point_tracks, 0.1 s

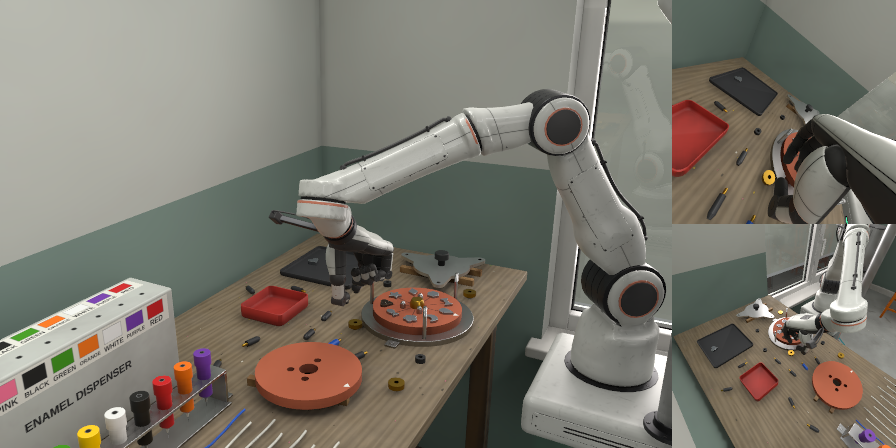R 33 152 1310, 3 93 36, 50 -33 80, 14, tips 24 41 155, 25 90 157, 8 62 105, -14 57 94, -30 56 85. Base. Camera 648, -1 -94 -33
0: (350.2, 243.1, 1.266)
1: (347.3, 300.4, 1.296)
2: (355.2, 293.4, 1.323)
3: (0.024, 0.041, 0.155)
4: (0.025, 0.090, 0.157)
5: (0.008, 0.062, 0.105)
6: (-0.014, 0.057, 0.094)
7: (-0.030, 0.056, 0.085)
base: (0.000, 0.000, 0.000)

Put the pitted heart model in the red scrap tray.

0: (358.4, 241.2, 1.285)
1: (356.0, 297.2, 1.318)
2: (364.3, 291.3, 1.340)
3: (0.025, 0.043, 0.154)
4: (0.025, 0.087, 0.155)
6: (-0.014, 0.057, 0.093)
7: (-0.029, 0.056, 0.084)
